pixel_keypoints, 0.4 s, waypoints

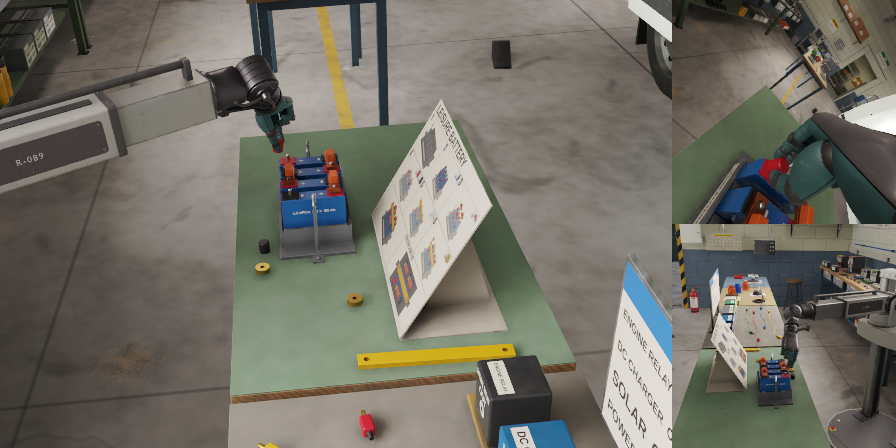R -126 -174 1744, 24 79 57, -9 -56 82, 13, tips 16 32 121, 23 60 122, 6 60 123, -8 29 65, -17 31 57. Base. Camera 949, -5 -84 -54

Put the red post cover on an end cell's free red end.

R430305505446382508445374502t501520492i499492498m499487494r500500498l501500501 B500500500
